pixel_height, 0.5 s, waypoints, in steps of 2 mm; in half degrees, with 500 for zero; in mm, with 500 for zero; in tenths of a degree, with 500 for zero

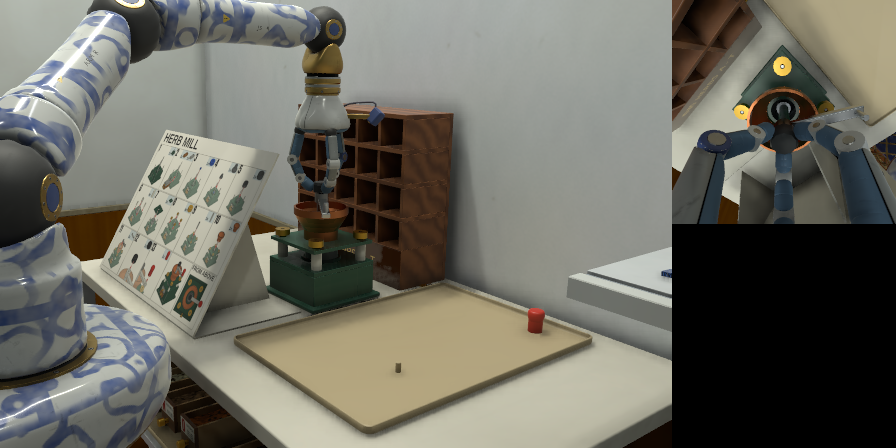R -21 199 1123, 0 100 0, -61 0 -79, 23, tips 0 -19 146, 17 10 146, -17 10 146. Base. Camera 1219, 0 23 97, 100 -1 0

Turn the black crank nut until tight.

R321180512500444500507t500496500i503502500m496501500 B500500500
